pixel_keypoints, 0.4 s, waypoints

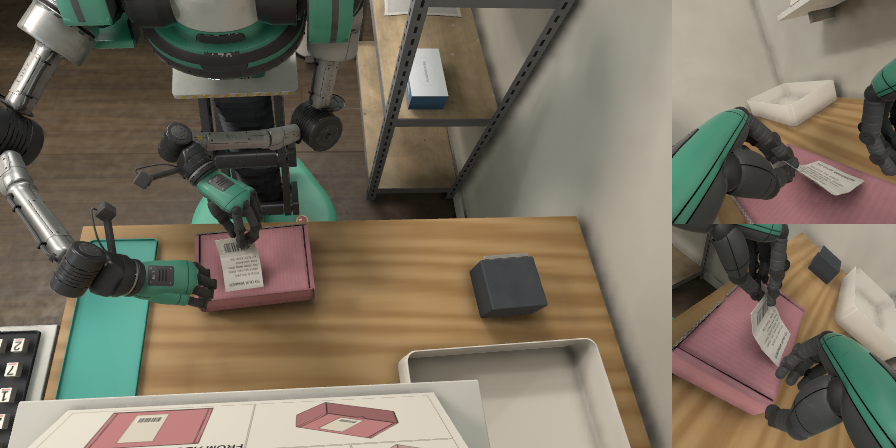R -276 116 803, -5 39 92, 99 -10 9, 31, tips 15 24 124, 21 70 125, 4 70 125, -13 70 122, -28 73 109. L -184 32 832, 20 84 50, -84 -11 53, 0, tips 14 -44 123, 22 -50 125, 4 -57 125, -13 -48 122, -27 -51 110. Base. Camera 1696, 5 -43 -90

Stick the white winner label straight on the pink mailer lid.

R334562500338592500368588500t500500500i500500500m500500501r500500500l500500500 L385440507402521507409523507t508490496i498509496m499503499r500500500l500500500 B500500500
